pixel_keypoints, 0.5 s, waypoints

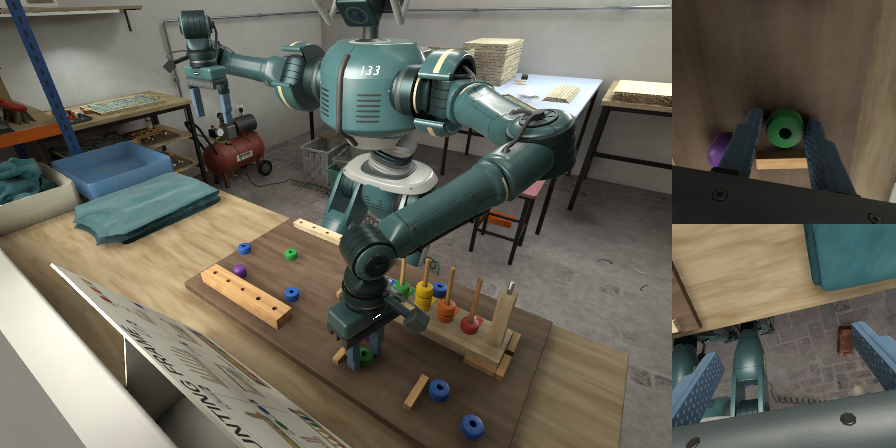R -323 -288 959, 3 85 52, -79 -30 53, 110. L 47 215 597, 3 85 52, -79 34 -51, 37. Base. Camera 530, -3 -85 -52

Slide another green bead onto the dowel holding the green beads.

R368264500 L528613502517704507537684496 B500500500
